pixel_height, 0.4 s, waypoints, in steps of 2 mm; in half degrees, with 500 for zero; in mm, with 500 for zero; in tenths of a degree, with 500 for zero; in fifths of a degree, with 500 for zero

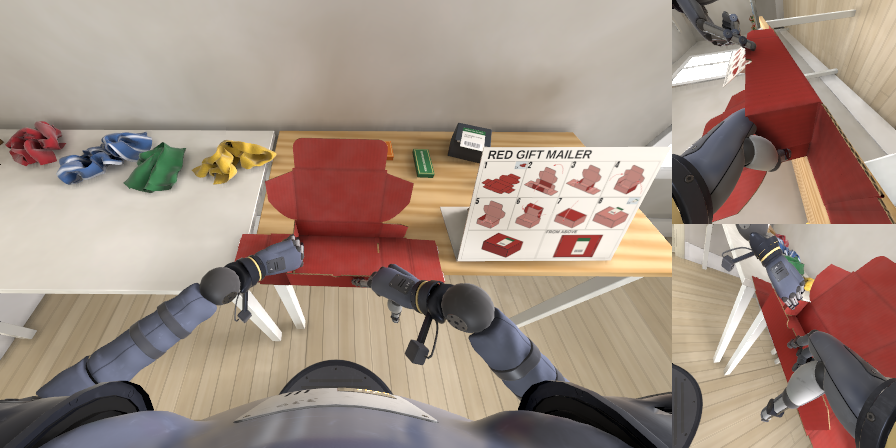R 90 573 191, -14 99 7, -73 -15 66, 73, tips 15 -13 123, 15 108 123, 6 44 74, -10 40 66, -21 39 60. L -111 587 343, 6 52 85, -100 8 2, 0, tips 11 -41 124, 17 -51 125, 6 -45 63, -10 -43 56, -22 -42 51. Base. Head 0 55. Camera 1431, 0 82 57, 100 0 0

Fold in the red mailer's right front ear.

R409306419504493502499t500501501i500499500m500500500r500500500l500500500 L294246418500500501500t510461477i509539474m500500500r500501500l501501500 B500500500
